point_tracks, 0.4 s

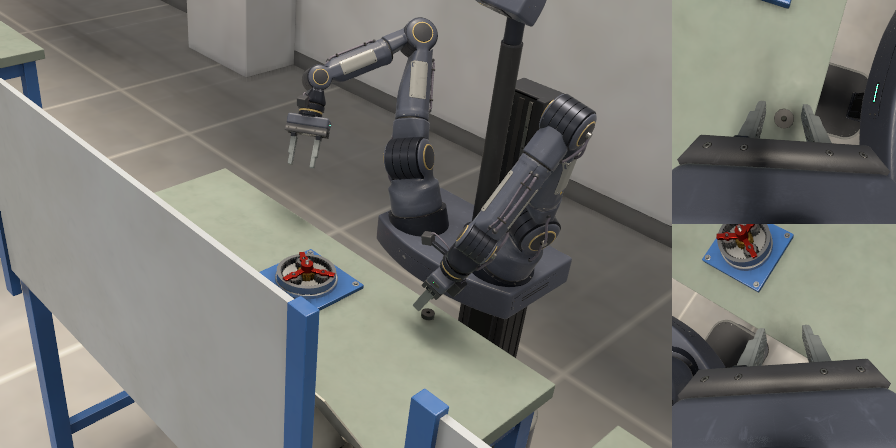R -90 -164 2186, -18 98 -4, -97 -17 16, 48. L 207 173 1916, -41 59 70, 60 -40 69, 48. Base. Camera 1208, 5 -84 -53
0: (309.0, 116.1, 2.192)
1: (313.4, 162.8, 2.181)
2: (288.3, 158.7, 2.192)
10: (451.0, 269.3, 1.833)
11: (432.3, 291.3, 1.939)
12: (416.8, 304.8, 1.893)
base: (0.000, 0.000, 0.000)

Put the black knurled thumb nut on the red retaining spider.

0: (309.0, 116.2, 2.192)
1: (313.3, 162.8, 2.181)
2: (288.3, 158.8, 2.192)
10: (455.4, 272.1, 1.829)
11: (437.0, 294.1, 1.937)
12: (421.3, 307.6, 1.890)
